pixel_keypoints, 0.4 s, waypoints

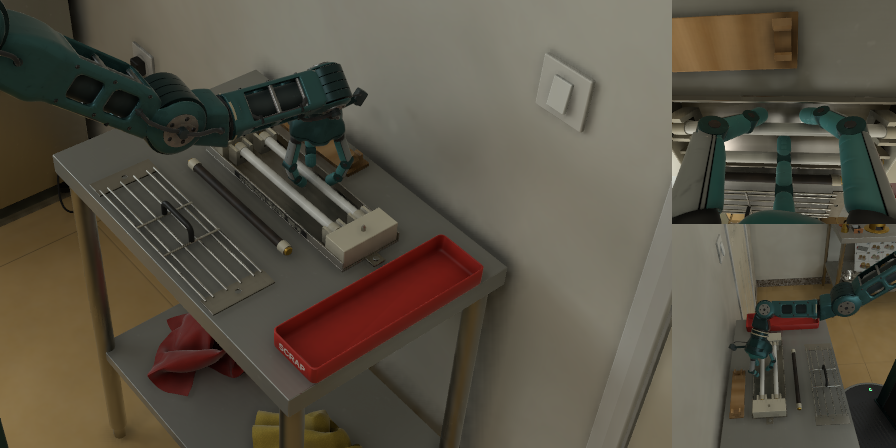R -38 -88 1851, -5 71 70, 16 70 -70, 40, tips 0 -31 153, 26 15 153, -21 12 155. Base. Camera 1228, 4 -73 -68

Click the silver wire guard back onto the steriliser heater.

R480323493474389494479427492t500502500i499499500m495503498 B500500500
